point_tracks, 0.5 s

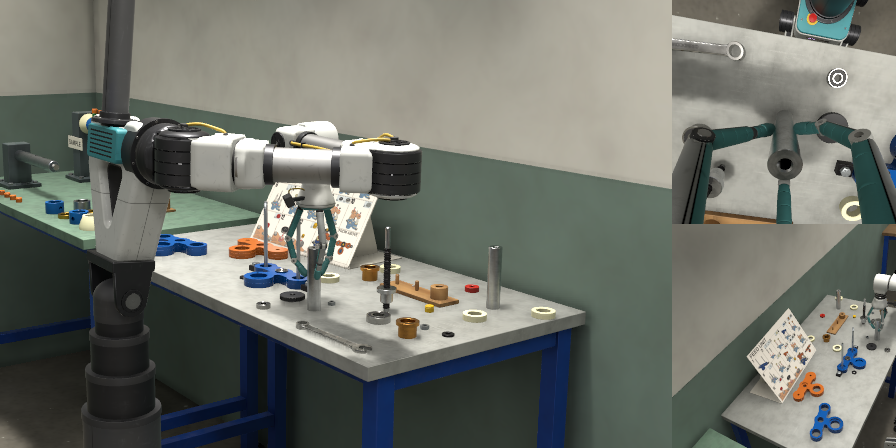R -46 106 2220, -2 98 20, -29 -20 94, 24, tips 0 -18 199, 17 10 199, -15 9 198. Base. Camera 644, 1 -98 -21
0: (314.3, 217.5, 2.195)
1: (316.4, 274.0, 2.199)
2: (311.0, 269.0, 2.240)
3: (0.000, -0.018, 0.199)
4: (0.017, 0.010, 0.199)
5: (-0.015, 0.009, 0.198)
base: (0.000, 0.000, 0.000)

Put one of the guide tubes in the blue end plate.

0: (314.1, 208.8, 2.196)
1: (315.2, 264.4, 2.208)
2: (311.7, 261.2, 2.235)
3: (0.000, 0.000, 0.192)
4: (-0.010, -0.005, 0.188)
5: (0.010, -0.006, 0.187)
